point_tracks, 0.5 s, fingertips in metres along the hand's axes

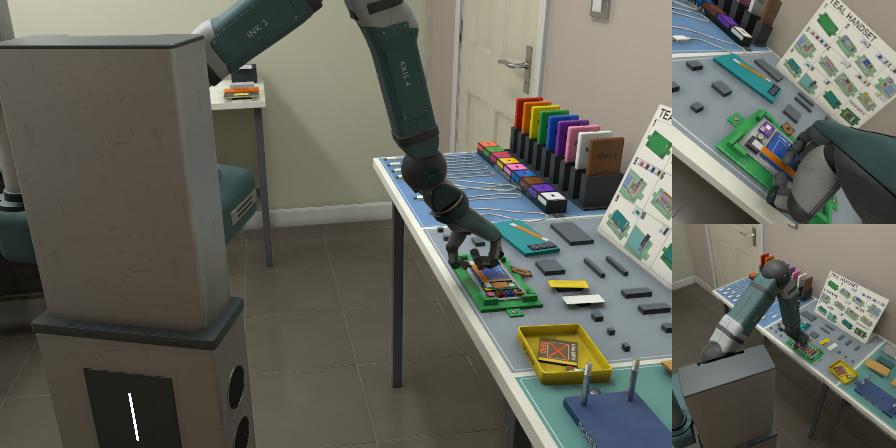R 249 87 1203, -4 90 43, 99 -1 11, 6, tips 18 32 107, 18 63 109, 6 43 74. Base. Camera 573, -3 -92 -38
0: (479.9, 210.7, 1.152)
1: (464.5, 270.5, 1.202)
2: (478.1, 270.2, 1.205)
3 thumb: (0.018, 0.032, 0.107)
4 index: (0.018, 0.063, 0.109)
5 middle: (0.006, 0.043, 0.074)
base: (0.000, 0.000, 0.000)

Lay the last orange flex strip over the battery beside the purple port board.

0: (480.8, 204.9, 1.148)
1: (465.3, 265.2, 1.198)
2: (478.8, 264.9, 1.201)
3 thumb: (0.018, 0.031, 0.107)
4 index: (0.018, 0.062, 0.108)
